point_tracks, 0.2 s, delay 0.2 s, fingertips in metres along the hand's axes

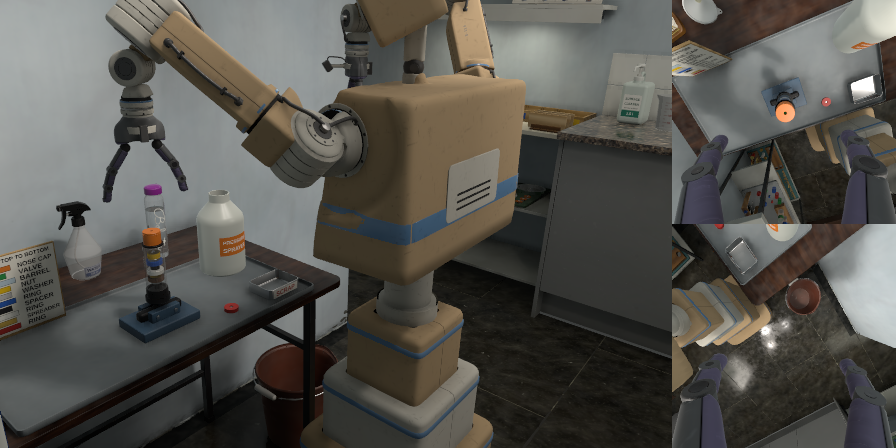R 48 -281 1439, -2 94 35, -21 -35 91, 126, tips 0 -74 146, 0 74 147. L -376 -68 1104, -2 93 36, 85 -18 50, 126, tips 0 74 146, 0 -74 147. Base. Camera 645, 2 -94 -35
0: (355.2, 66.3, 1.397)
1: (360.9, 119.4, 1.373)
2: (347.0, 109.8, 1.506)
3 thumb: (0.000, -0.074, 0.146)
4 index: (0.000, 0.074, 0.147)
10: (138.5, 128.6, 1.062)
11: (181.5, 183.6, 1.141)
12: (106.3, 194.3, 1.068)
13 thumb: (0.000, 0.074, 0.146)
14 index: (0.000, -0.074, 0.147)
base: (0.000, 0.000, 0.000)

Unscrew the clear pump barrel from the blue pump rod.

0: (355.3, 66.2, 1.397)
1: (361.0, 119.3, 1.373)
2: (347.1, 109.7, 1.506)
10: (142.5, 152.8, 1.087)
11: (178.0, 207.4, 1.153)
12: (117.5, 214.4, 1.106)
13 thumb: (0.000, 0.058, 0.146)
14 index: (0.000, -0.054, 0.147)
